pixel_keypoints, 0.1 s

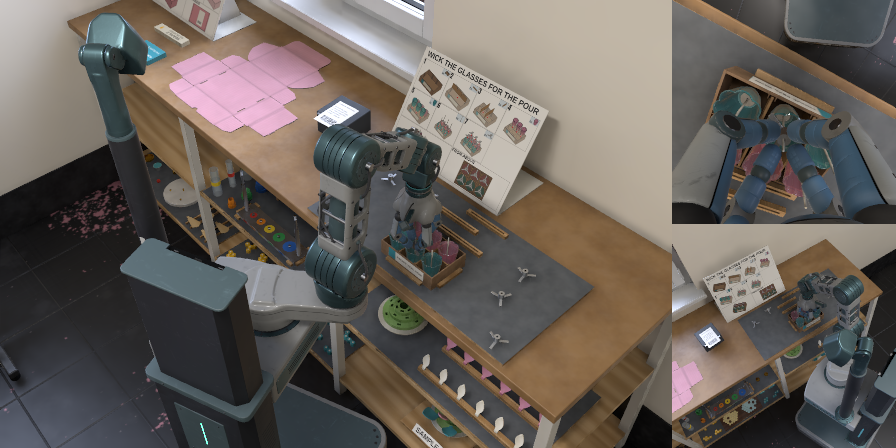R 190 37 1788, 4 71 70, -38 -64 67, 16, tips 0 -18 157, 18 0 157, 0 17 157, -17 0 157. Base. Camera 1385, -4 -71 -70

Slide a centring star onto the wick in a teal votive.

R582456487584521486576503489t500498500i503500500m500503499r497500500 B500500500
